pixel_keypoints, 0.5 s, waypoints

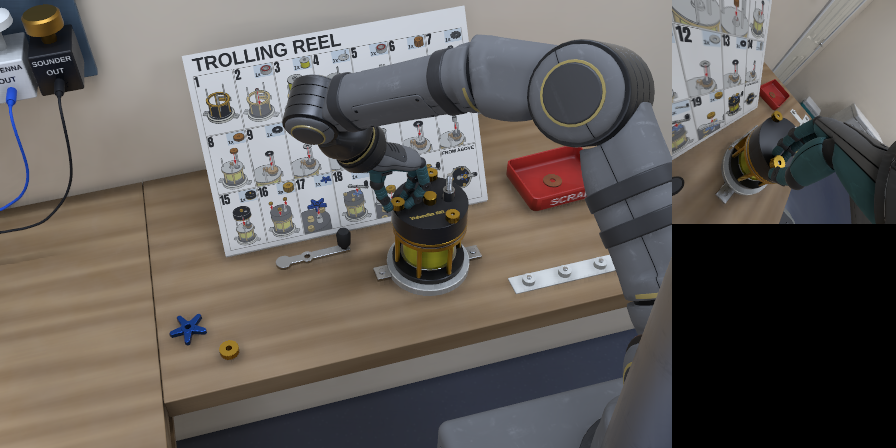R 83 -32 1015, 5 70 71, 95 -25 18, 13, tips 10 25 105, 20 51 105, 5 52 105. Base. Camera 1658, -6 -71 -70

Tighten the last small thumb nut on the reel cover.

R560358500561481488560449511t501496499i500504500m500505500 B500500500
